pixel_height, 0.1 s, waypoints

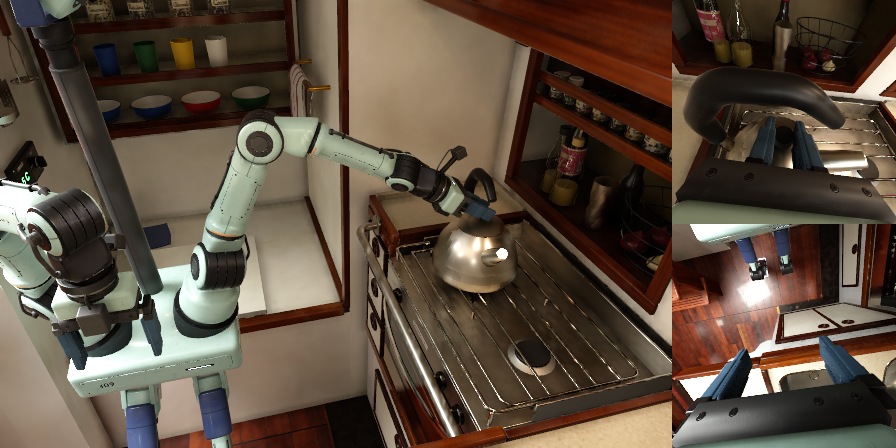R -325 530 469, 0 100 0, 97 0 23, 94. L 323 581 908, 86 49 9, 11 0 -99, 26. Camera 771, -1 56 83, 100 2 0

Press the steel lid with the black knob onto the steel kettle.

R119349241 L483212184500500501474
